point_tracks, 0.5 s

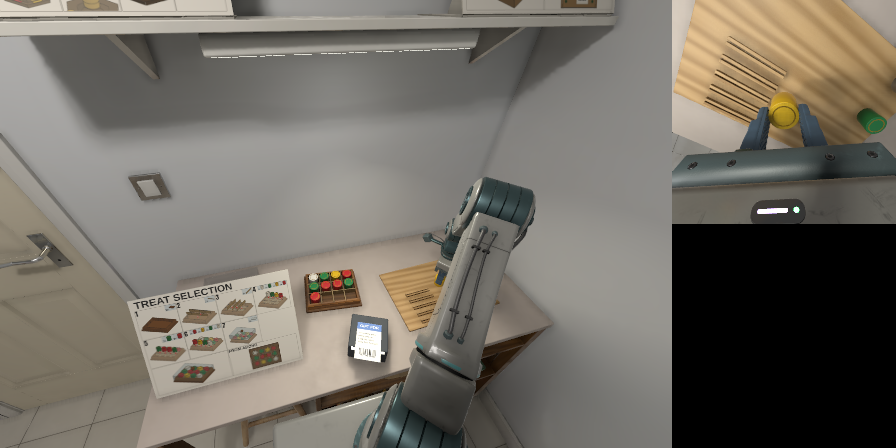R 380 192 933, 1 76 65, 60 -52 61, 34. Base. Head -14 40. Camera 856, 0 -77 -64
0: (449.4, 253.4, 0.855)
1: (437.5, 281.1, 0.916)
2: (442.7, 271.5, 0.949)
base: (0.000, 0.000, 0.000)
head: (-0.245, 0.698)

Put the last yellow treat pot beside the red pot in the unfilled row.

0: (412.0, 255.5, 0.848)
1: (403.0, 282.4, 0.912)
2: (408.3, 274.4, 0.939)
